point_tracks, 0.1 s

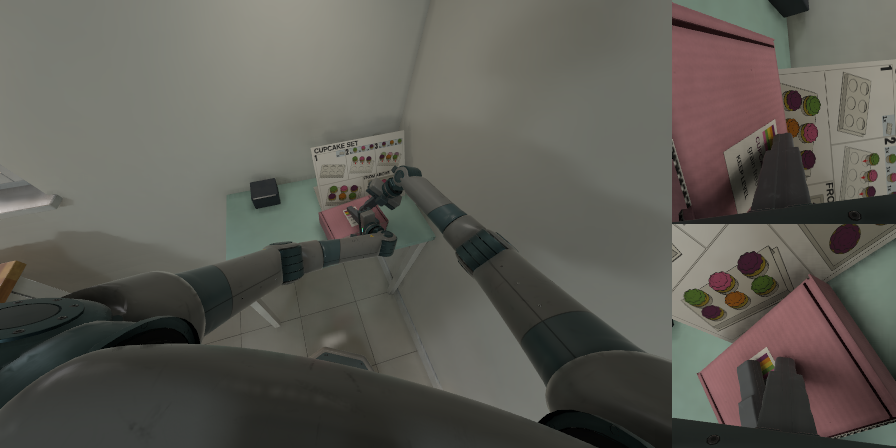R 111 -61 941, -47 35 81, 81 54 24, 0. L 61 -61 940, -38 -48 79, -15 -81 -57, 0. Base. Head 11 54. Camera 826, 0 -58 -82
0: (379.5, 195.6, 0.844)
1: (359.6, 207.2, 0.939)
2: (363.3, 209.8, 0.943)
10: (363.3, 222.3, 0.846)
11: (349.2, 206.5, 0.934)
12: (349.7, 210.5, 0.946)
base: (0.000, 0.000, 0.000)
head: (0.201, 0.951)

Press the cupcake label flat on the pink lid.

0: (379.3, 196.6, 0.849)
1: (359.6, 208.2, 0.944)
2: (363.3, 210.8, 0.948)
10: (367.6, 229.7, 0.831)
11: (352.9, 213.3, 0.921)
12: (353.5, 217.3, 0.932)
head: (0.198, 0.951)
